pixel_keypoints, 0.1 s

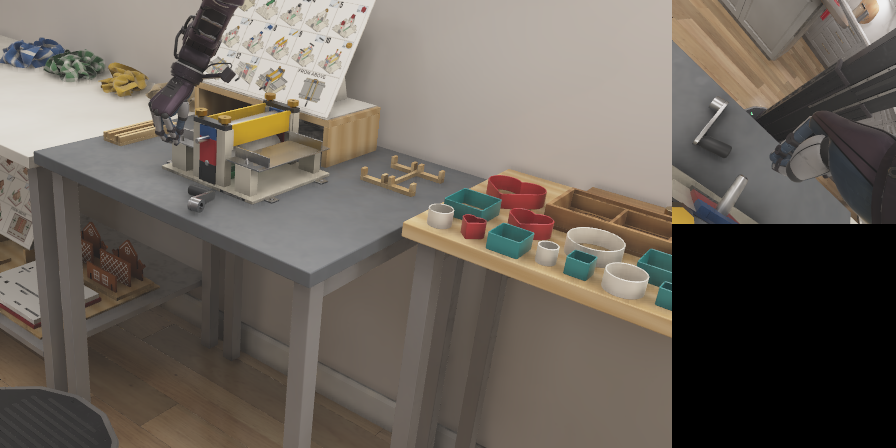R -321 -169 1515, -6 81 59, -63 42 -65, 0, tips 12 34 104, 20 40 105, 5 42 104, -8 35 51, -18 34 46. Base. Camera 1415, 8 -91 -40

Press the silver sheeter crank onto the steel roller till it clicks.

R334287499342368499335373499t501503500i500499500m500499500l501500499
